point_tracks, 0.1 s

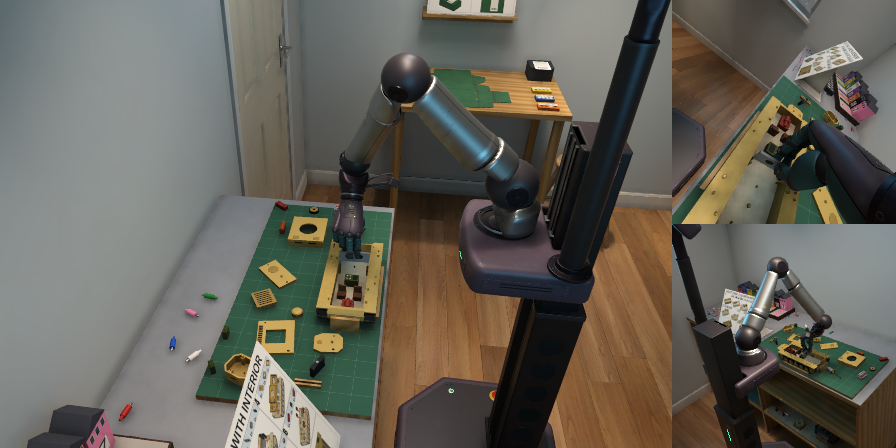R 47 74 1448, 0 82 57, -14 57 -81, 0, tips 15 39 124, 24 53 126, 6 54 125, -10 42 56, -22 42 51. Base. Camera 1010, 0 -82 -58
0: (354.2, 213.0, 1.380)
1: (353.6, 249.0, 1.456)
2: (352.8, 253.7, 1.440)
3: (0.015, 0.039, 0.124)
4: (0.024, 0.053, 0.126)
5: (0.006, 0.054, 0.125)
6: (-0.010, 0.042, 0.056)
7: (-0.022, 0.042, 0.051)
base: (0.000, 0.000, 0.000)

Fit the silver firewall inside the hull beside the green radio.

0: (353.9, 214.3, 1.381)
1: (353.4, 250.1, 1.458)
2: (352.5, 254.8, 1.442)
3: (0.017, 0.052, 0.120)
4: (0.022, 0.046, 0.123)
5: (0.006, 0.049, 0.123)
6: (-0.010, 0.042, 0.057)
